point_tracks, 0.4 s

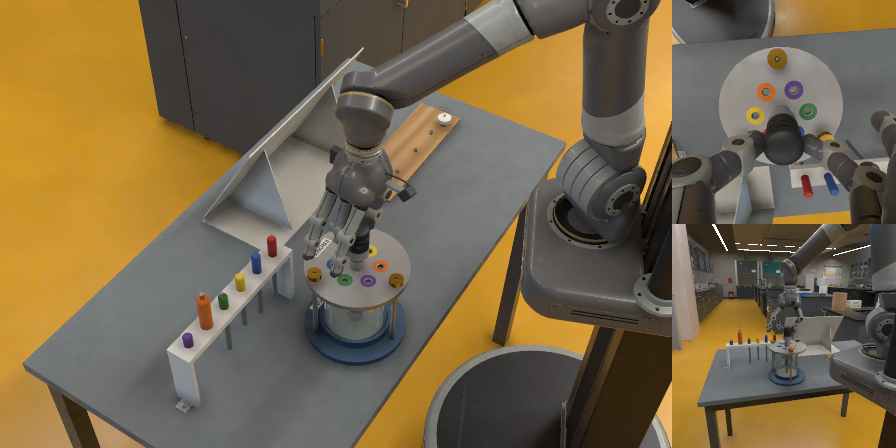R 39 8 1582, -3 71 70, -64 53 -56, 33, tips 0 -30 175, 30 95 176, 0 27 178, -30 95 176. Base. Camera 1431, 0 -69 -73
0: (360.6, 176.8, 1.498)
1: (366.7, 219.8, 1.597)
2: (347.5, 235.9, 1.567)
3: (0.000, -0.030, 0.175)
4: (0.030, 0.095, 0.176)
5: (0.000, 0.027, 0.178)
6: (-0.030, 0.095, 0.176)
base: (0.000, 0.000, 0.000)

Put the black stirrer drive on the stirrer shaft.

0: (360.6, 185.9, 1.513)
1: (364.0, 230.1, 1.608)
2: (350.3, 241.8, 1.587)
3: (0.000, -0.011, 0.169)
4: (0.030, 0.094, 0.176)
5: (0.000, -0.002, 0.166)
